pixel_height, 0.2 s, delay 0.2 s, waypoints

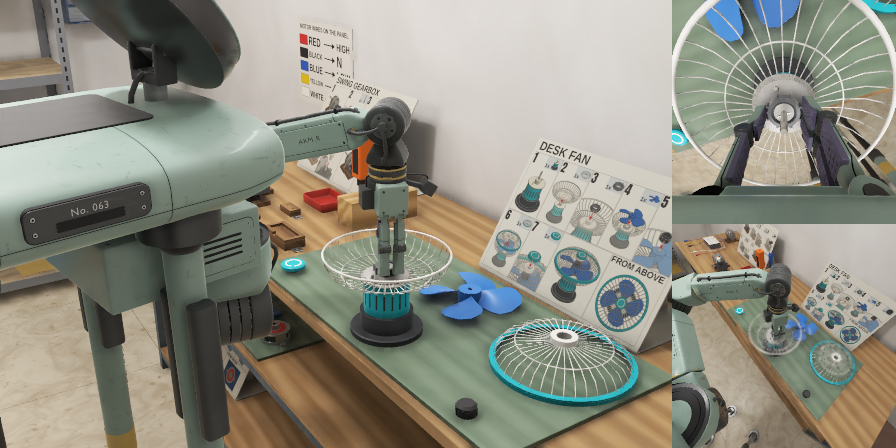R 77 555 1219, 0 100 0, 19 0 -98, 44. Base. Camera 704, -1 37 93, 100 2 0

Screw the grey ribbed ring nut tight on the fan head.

R386258149500511500488 B500500500
